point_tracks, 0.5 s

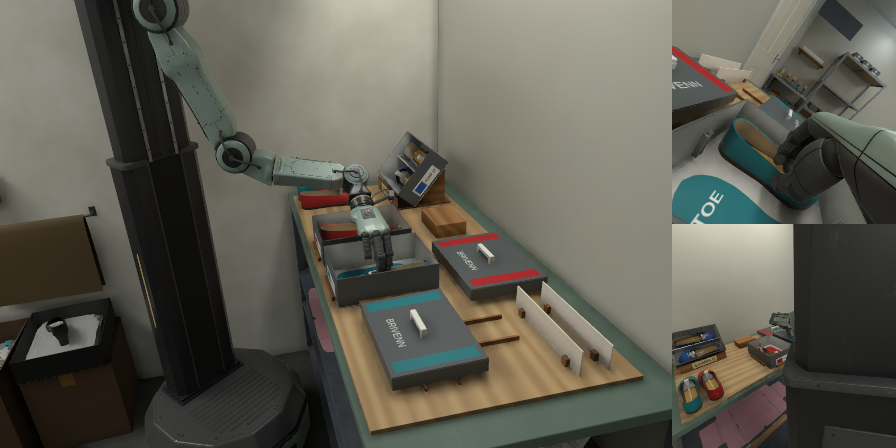R 122 110 1418, 13 98 13, 15 11 -98, 12, tips 20 41 149, 31 72 150, 9 72 150, -13 48 79. Base. Camera 767, -7 -91 -41
0: (375.3, 220.1, 1.403)
1: (379.3, 263.3, 1.434)
2: (382.2, 265.5, 1.402)
3: (0.020, 0.041, 0.149)
4: (0.031, 0.072, 0.150)
5: (0.009, 0.072, 0.150)
6: (-0.013, 0.048, 0.079)
base: (0.000, 0.000, 0.000)

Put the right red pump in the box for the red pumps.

0: (362.3, 191.0, 1.432)
1: (368.8, 233.1, 1.467)
2: (374.9, 234.0, 1.439)
5: (0.009, 0.071, 0.150)
